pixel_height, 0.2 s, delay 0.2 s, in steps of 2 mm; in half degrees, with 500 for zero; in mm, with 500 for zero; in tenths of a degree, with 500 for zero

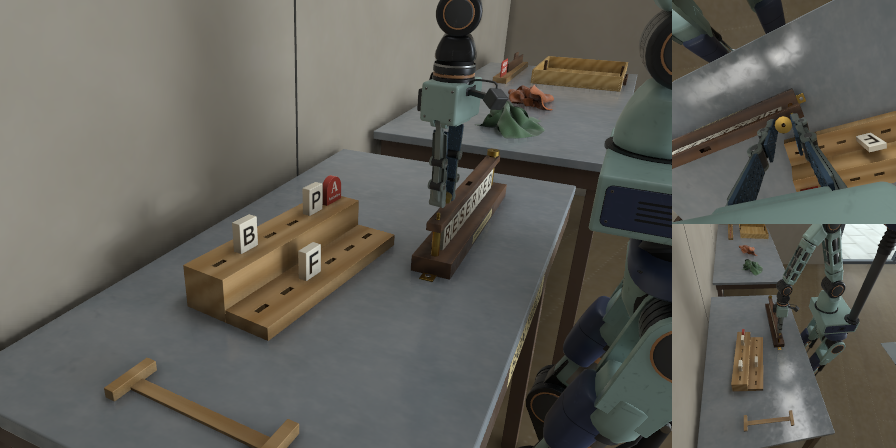R 182 350 915, 0 100 0, -57 0 -82, 26. Base. Camera 1292, 0 41 91, 100 -1 0

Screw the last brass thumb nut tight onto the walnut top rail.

R443189470501401500474 B500500500
